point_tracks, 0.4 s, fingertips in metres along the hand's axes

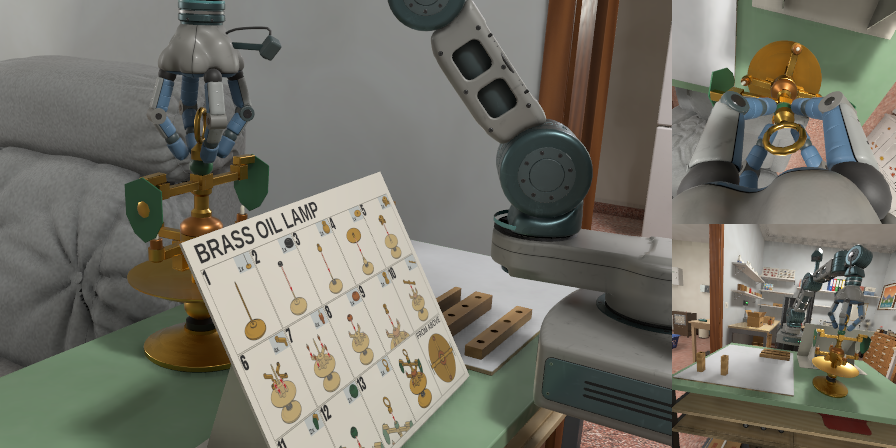R -178 -104 1137, -4 96 27, -89 8 -44, 35, tips 0 -27 158, 26 0 157, 0 27 158, -27 0 158. Base. Camera 498, 4 -96 -26
0: (200.7, 53.2, 1.105)
1: (220.5, 144.0, 1.150)
2: (180.5, 145.9, 1.125)
3 thumb: (0.000, -0.027, 0.158)
4 index: (0.026, 0.000, 0.157)
5 middle: (0.000, 0.027, 0.158)
6 ring: (-0.027, 0.000, 0.158)
base: (0.000, 0.000, 0.000)

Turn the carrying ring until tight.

0: (201.3, 53.2, 1.105)
1: (208.2, 141.5, 1.163)
2: (193.0, 148.4, 1.111)
5 middle: (0.000, 0.026, 0.158)
